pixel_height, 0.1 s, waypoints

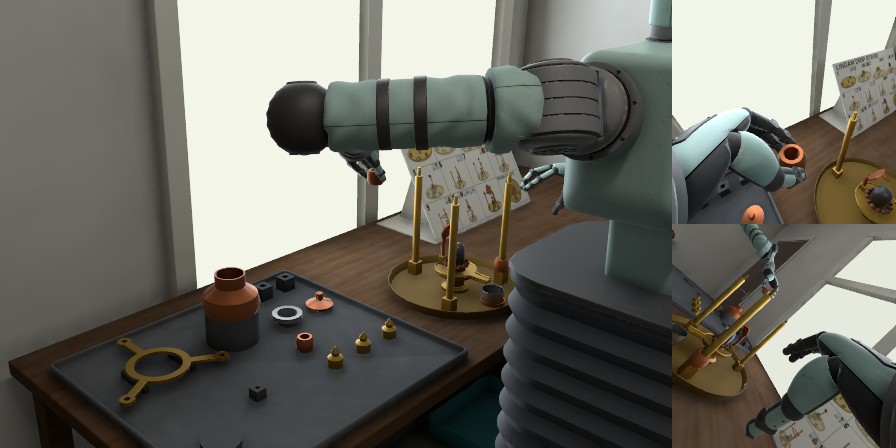R 447 546 1572, -62 78 -12, -77 -63 -15, 81, tips 13 -9 103, 20 89 104, 5 89 105. L 71 420 1350, 52 77 37, 58 -1 -81, 25, tips 13 -19 104, 21 -55 106, 5 -57 105. Base. Camera 698, 0 36 93, 100 0 0

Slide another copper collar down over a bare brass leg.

R540198152500500500500t500499500m500500500 L393162278500499500486t501484496i499509496m500507498 B500500500
